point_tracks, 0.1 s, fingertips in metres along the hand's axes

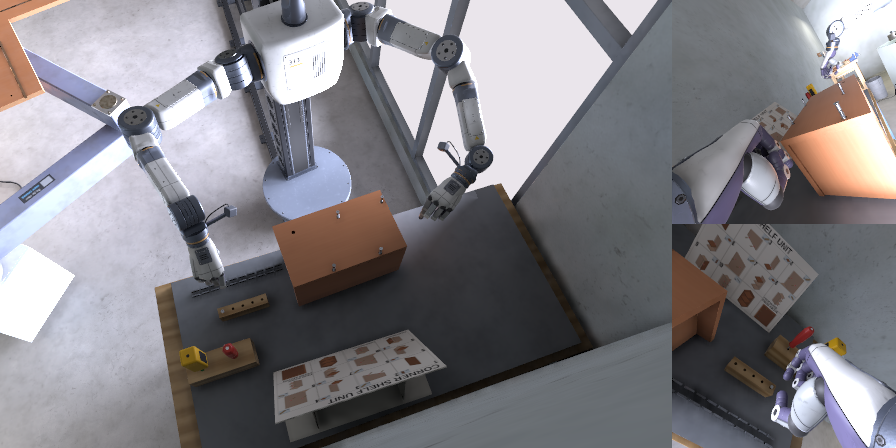R -317 137 1251, -1 41 91, 35 86 -38, 8, tips 17 31 106, 18 63 108, 6 43 74, -10 40 66, -22 39 59. L 254 -24 1329, -43 68 60, 53 -35 77, 0, tips 21 -44 80, 18 -48 125, 6 -44 74, -10 -40 66, -22 -38 59. Base. Camera 1412, 0 -43 -90
0: (209.1, 258.1, 1.141)
1: (218.4, 268.6, 1.256)
2: (220.9, 277.6, 1.245)
3 thumb: (0.017, 0.031, 0.106)
4 index: (0.018, 0.063, 0.108)
5 middle: (0.006, 0.043, 0.074)
6 ring: (-0.010, 0.040, 0.066)
7 little: (-0.022, 0.039, 0.059)
10: (445.7, 184.9, 1.258)
11: (423.3, 213.7, 1.337)
12: (420.7, 216.0, 1.321)
13 thumb: (0.021, -0.044, 0.080)
14 index: (0.018, -0.048, 0.125)
15 middle: (0.006, -0.044, 0.074)
16 ring: (-0.010, -0.040, 0.066)
17 little: (-0.022, -0.038, 0.059)
base: (0.000, 0.000, 0.000)

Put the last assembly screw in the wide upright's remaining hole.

0: (199.1, 273.0, 1.162)
1: (209.4, 282.6, 1.276)
2: (211.5, 291.8, 1.265)
4 index: (0.017, 0.063, 0.108)
6 ring: (-0.010, 0.040, 0.065)
7 little: (-0.021, 0.039, 0.059)
10: (445.8, 185.1, 1.258)
11: (423.4, 213.9, 1.337)
12: (420.8, 216.1, 1.322)
13 thumb: (0.021, -0.045, 0.080)
14 index: (0.017, -0.048, 0.124)
16 ring: (-0.010, -0.041, 0.067)
17 little: (-0.022, -0.039, 0.060)
